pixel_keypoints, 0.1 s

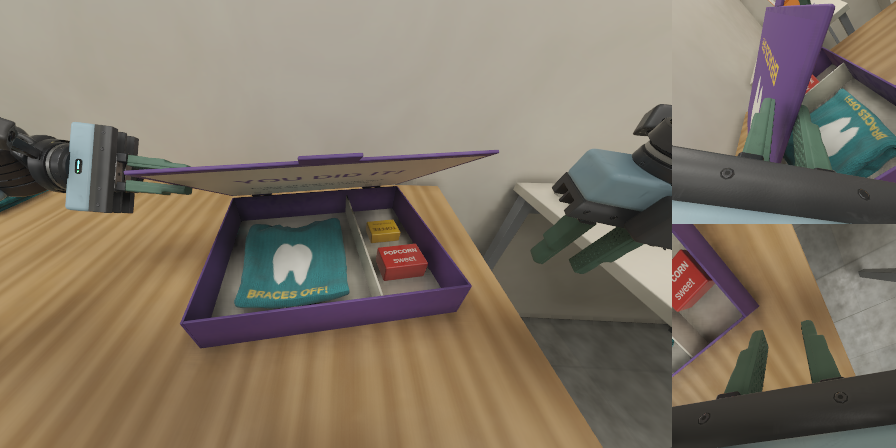R 274 39 270, -3 67 75, 95 25 -18, 33. L -220 -63 317, 99 9 12, -9 100 2, 18. Base. Head 3 38. Camera 368, 0 -79 -62

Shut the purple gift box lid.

R829443448686549475729563490 L252425500345459505347424501 B500500500
